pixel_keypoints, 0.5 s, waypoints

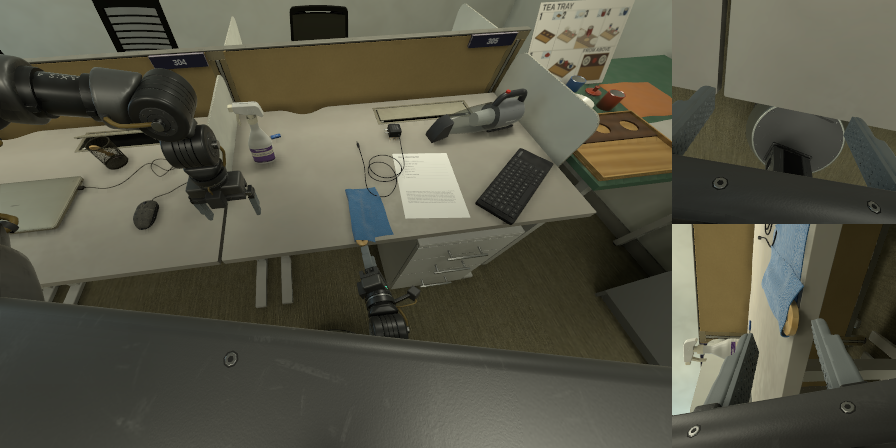R 91 89 671, -11 -72 69, 40 60 70, 46. L -261 -30 610, 0 52 85, 99 -12 7, 110. Base. Camera 645, 0 -52 -85

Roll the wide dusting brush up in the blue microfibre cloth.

R534596574527530545526542540 L377433500424477501370485500 B500500500
